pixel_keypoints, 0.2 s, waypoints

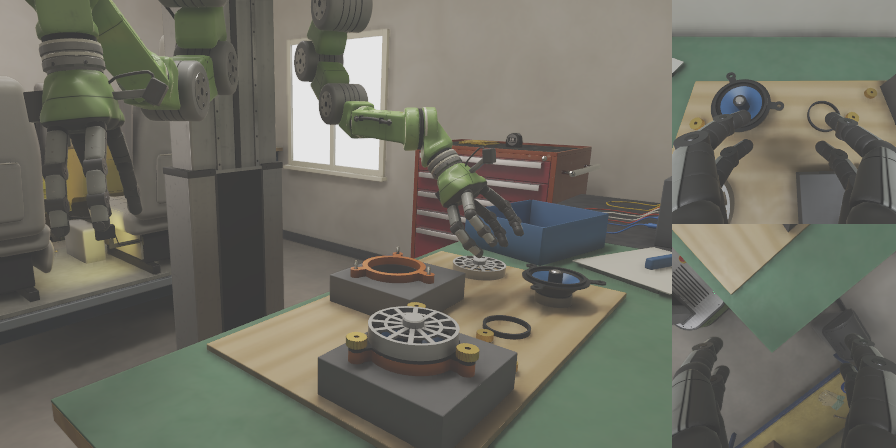R -257 -13 548, 12 98 15, 17 13 -98, 126, tips 18 -74 147, 18 74 147, -18 74 147, -18 -74 147. L 280 26 864, 49 82 -30, -70 16 -70, 80, tips 18 52 147, 18 -44 147, -18 -44 147, -18 46 147. Base. Camera 351, 1 -97 -23

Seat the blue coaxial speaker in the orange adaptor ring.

R245316498284472499245493499 L668447506705529512720517490t500486500i500519500m500519500r500482500
